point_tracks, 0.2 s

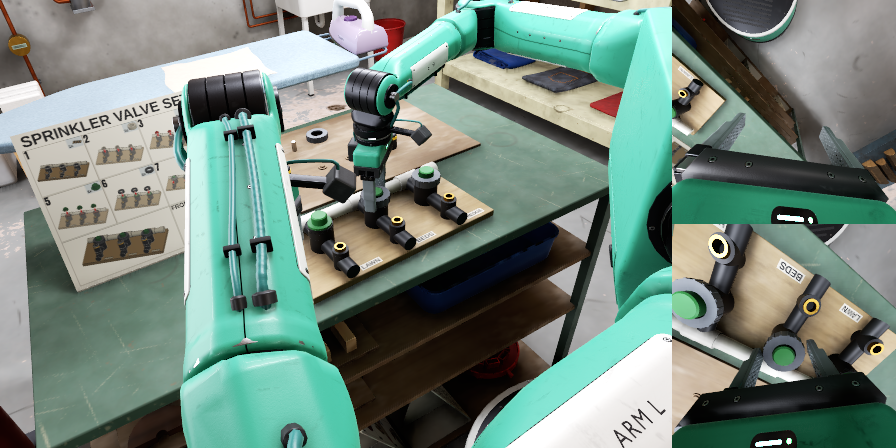R 76 -57 964, 8 79 61, -30 60 -74, 65. L -71 71 559, 9 79 61, -37 59 -72, 110. Base. Camera 629, -8 -79 -61
0: (372.3, 137.8, 0.891)
1: (379.5, 181.6, 0.996)
2: (368.8, 206.1, 0.932)
10: (251.0, 198.9, 0.486)
11: (242.3, 330.1, 0.512)
12: (295.8, 250.3, 0.606)
base: (0.000, 0.000, 0.000)

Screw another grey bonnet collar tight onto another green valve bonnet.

0: (372.3, 137.7, 0.891)
1: (378.4, 183.9, 0.989)
2: (370.0, 203.3, 0.939)
10: (251.0, 199.0, 0.486)
11: (242.1, 330.2, 0.512)
12: (295.7, 250.4, 0.606)
